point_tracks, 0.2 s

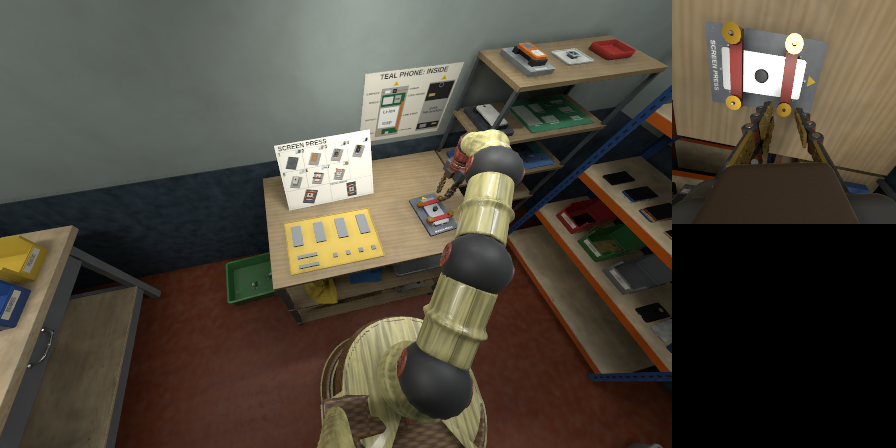R 487 -142 1128, 0 54 84, -49 -74 47, 34. Base. Camera 967, 0 -53 -85
0: (452.9, 173.1, 1.027)
1: (446.6, 195.9, 1.115)
2: (438.3, 187.7, 1.141)
base: (0.000, 0.000, 0.000)

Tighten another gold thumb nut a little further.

0: (452.0, 174.9, 1.035)
1: (445.8, 197.4, 1.123)
2: (437.6, 189.3, 1.149)
